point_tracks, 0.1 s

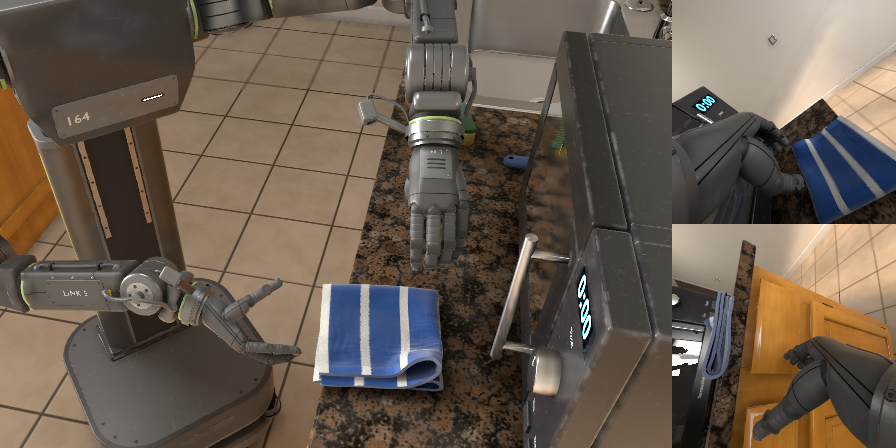R -74 134 901, 97 -25 6, 26 95 -19, 81, tips 13 -10 103, 18 88 105, 3 89 105, -11 90 102, -23 88 86. L 95 28 731, -3 87 50, 2 -50 87, 40, tips 12 -13 104, 18 -66 105, 3 -66 105, -11 -66 102, -23 -68 92. Camera 1545, 2 -74 -67
0: (200.7, 339.5, 0.894)
1: (274.6, 283.0, 0.911)
2: (292.0, 351.9, 0.891)
3: (0.013, -0.010, 0.103)
4: (0.018, 0.088, 0.105)
5: (0.003, 0.089, 0.105)
6: (-0.011, 0.090, 0.102)
7: (-0.023, 0.088, 0.086)
10: (427.6, 151.2, 0.671)
11: (415.2, 233.7, 0.757)
12: (419.8, 261.5, 0.705)
13: (0.012, -0.013, 0.104)
14: (0.018, -0.066, 0.105)
15: (0.003, -0.066, 0.105)
16: (-0.011, -0.066, 0.102)
17: (-0.023, -0.068, 0.092)

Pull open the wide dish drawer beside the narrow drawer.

0: (215.2, 337.0, 0.938)
1: (282.7, 281.0, 0.935)
2: (302.6, 346.2, 0.935)
3: (0.013, -0.010, 0.104)
4: (0.018, 0.089, 0.105)
5: (0.003, 0.090, 0.105)
6: (-0.010, 0.090, 0.102)
10: (427.7, 151.4, 0.671)
11: (415.2, 233.8, 0.757)
12: (419.8, 261.7, 0.705)
